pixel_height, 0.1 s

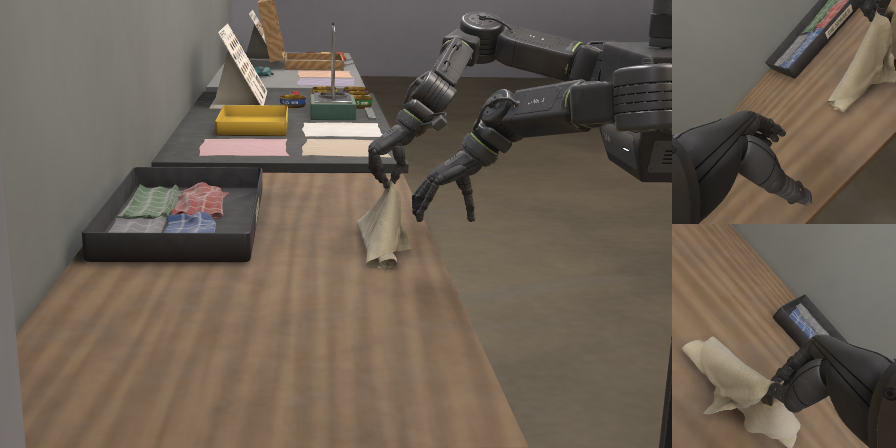R 104 437 1847, 0 100 0, -98 0 -18, 0, tips 16 27 103, 18 38 104, 4 32 102, -10 38 100, -23 40 92. L 195 427 1575, 1 100 0, 99 -1 -11, 75, tips 13 4 105, 18 -83 106, 3 -83 105, -11 -83 102, -23 -83 89. Base. Camera 570, 0 27 96, 100 -1 0

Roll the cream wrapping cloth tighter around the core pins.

R385181134t500521491i497485492m500498498r500500500l500500500 L445213143500500500499t500500500i500500500m500500500r500500500l500499500 B499500500
